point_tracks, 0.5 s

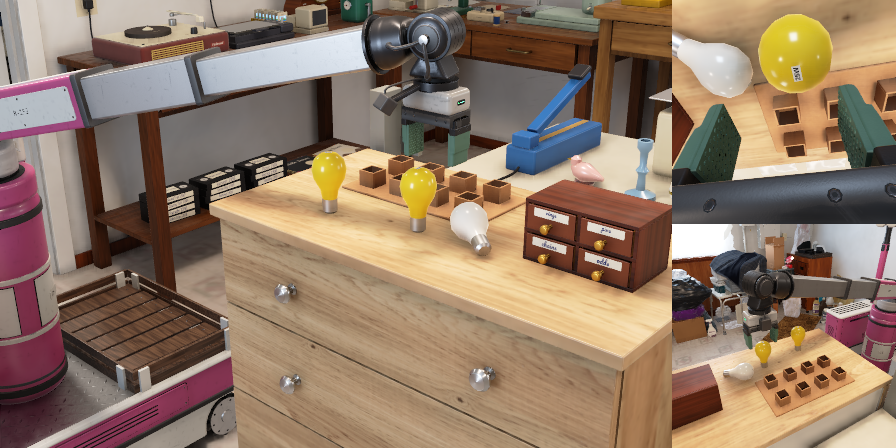R 156 -115 1434, 3 92 38, -72 -24 65, 76. Camera 574, -3 -92 -38
0: (435.1, 74.9, 1.388)
1: (459.0, 156.1, 1.403)
2: (410.8, 144.3, 1.466)

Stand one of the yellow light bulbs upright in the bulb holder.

0: (415.2, 81.2, 1.381)
1: (439.3, 162.9, 1.395)
2: (391.6, 150.7, 1.458)
